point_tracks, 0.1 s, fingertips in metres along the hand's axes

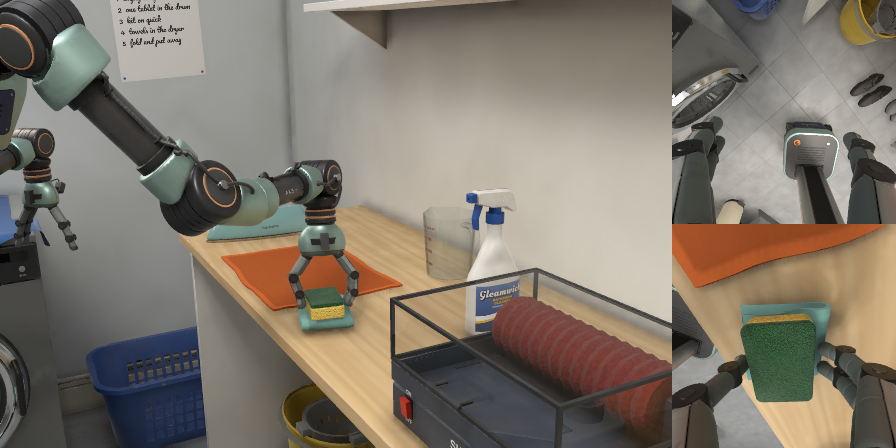R -21 145 1385, 5 99 11, 98 -7 17, 73, tips 0 -46 146, 12 45 147, -12 44 147. L -681 42 1684, 3 96 26, 94 6 -33, 126, tips 0 75 145, 12 -74 147, -12 -74 147. Camera 1352, -3 -96 -26
0: (320.7, 236.5, 1.371)
1: (300.1, 299.9, 1.377)
2: (347.5, 295.8, 1.393)
3 thumb: (0.000, -0.046, 0.146)
4 index: (0.012, 0.045, 0.147)
5 middle: (-0.012, 0.044, 0.147)
10: (39.0, 191.2, 1.653)
11: (71.3, 243.2, 1.660)
12: (21.3, 238.8, 1.709)
13 thumb: (0.000, 0.075, 0.145)
14 index: (0.012, -0.074, 0.147)
15 middle: (-0.012, -0.074, 0.147)

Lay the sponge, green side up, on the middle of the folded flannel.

0: (320.6, 236.5, 1.371)
1: (299.0, 300.0, 1.377)
2: (348.5, 295.7, 1.393)
3 thumb: (0.000, -0.047, 0.146)
4 index: (0.012, 0.046, 0.147)
5 middle: (-0.012, 0.046, 0.147)
10: (39.0, 191.3, 1.653)
11: (71.4, 243.2, 1.660)
12: (21.4, 238.8, 1.709)
